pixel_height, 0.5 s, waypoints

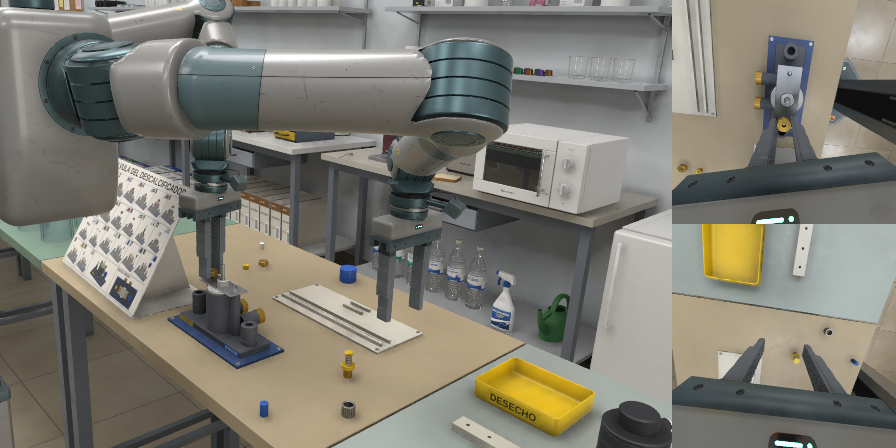R 132 439 1001, 0 100 0, -74 0 -68, 70. L -231 460 1196, -1 100 0, -54 -1 -84, 24. Base. Camera 590, 1 28 96, 100 -5 0

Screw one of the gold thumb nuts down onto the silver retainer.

R400306150500500500500 L210269129501558499494 B500500500
